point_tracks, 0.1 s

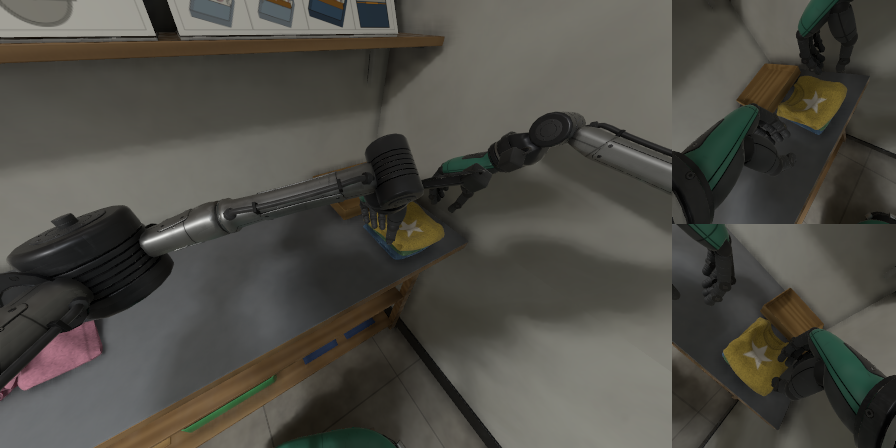R 253 -50 525, -3 73 68, -67 -52 53, 26, tips 15 26 125, 21 67 126, 4 67 125, -13 67 122, -28 69 109. L 107 14 456, 11 73 67, -6 68 -73, 25, tips 15 -27 125, 21 -67 125, 4 -67 125, -12 -68 122, -28 -70 109. Base. Head -9 34. Camera 1281, 2 -73 -68
0: (464.7, 153.3, 0.443)
1: (452.4, 206.3, 0.513)
2: (434.3, 197.2, 0.537)
3: (0.015, 0.026, 0.125)
4: (0.021, 0.067, 0.126)
5: (0.004, 0.067, 0.125)
6: (-0.013, 0.067, 0.122)
7: (-0.028, 0.069, 0.109)
10: (391.0, 178.8, 0.375)
11: (389.0, 238.0, 0.439)
12: (386.6, 222.4, 0.472)
13: (0.015, -0.027, 0.125)
14: (0.021, -0.067, 0.125)
15: (0.004, -0.067, 0.125)
16: (-0.012, -0.068, 0.122)
17: (-0.028, -0.070, 0.109)
base: (0.000, 0.000, 0.000)
head: (-0.151, 0.600)

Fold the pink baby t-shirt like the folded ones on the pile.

0: (464.1, 152.7, 0.440)
1: (451.9, 206.1, 0.509)
2: (433.8, 197.0, 0.534)
4: (0.021, 0.067, 0.125)
6: (-0.013, 0.067, 0.121)
10: (389.5, 178.8, 0.372)
11: (387.9, 238.4, 0.436)
12: (385.6, 222.5, 0.469)
13: (0.015, -0.026, 0.124)
14: (0.021, -0.068, 0.125)
16: (-0.012, -0.067, 0.122)
17: (-0.028, -0.069, 0.109)
base: (-0.020, 0.033, 0.053)
head: (-0.154, 0.600)
